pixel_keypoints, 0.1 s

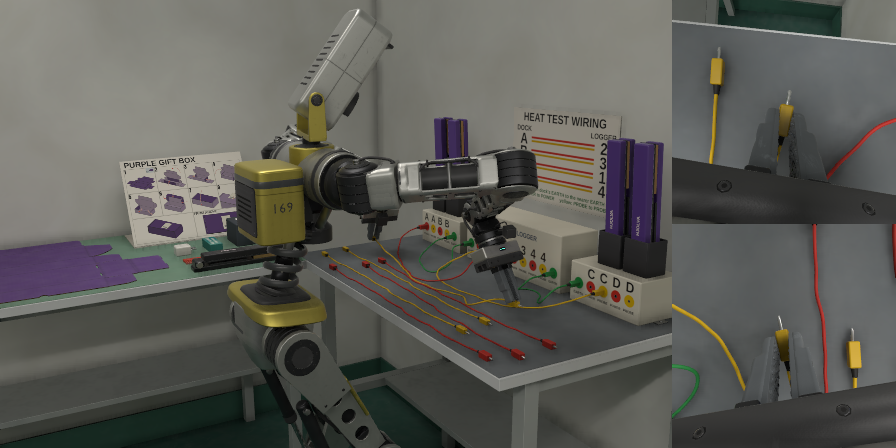R 397 163 1621, 31 93 -20, -82 15 -54, 11. L 114 34 2201, -12 74 66, 96 -9 27, 11. Base. Camera 1401, -3 -97 -23

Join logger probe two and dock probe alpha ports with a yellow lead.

R650516516673586519668590521 L544462500545505499538506502 B500500500
